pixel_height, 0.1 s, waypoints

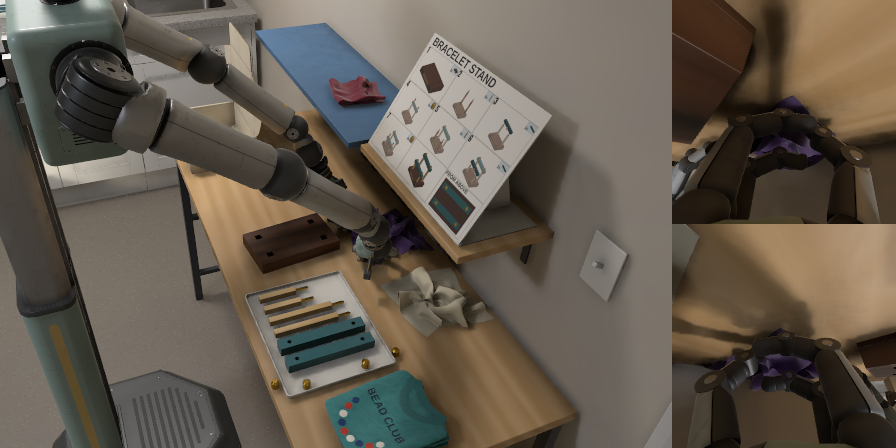R 141 1096 1277, 8 82 57, -99 0 15, 36, tips 0 -30 144, 23 -18 117, 0 24 146, -23 -18 118. L 72 1095 1421, 49 85 -20, 40 -1 92, 37, tips 0 30 145, 23 18 115, 0 -24 146, -23 18 115. Base. Camera 1113, 2 61 79, 100 -3 0

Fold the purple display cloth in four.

R372255014499502499510t500493501i500500500m500502500r500500499 L346221015500500500474t500480497i500500500m500508500r500500500 B500500500
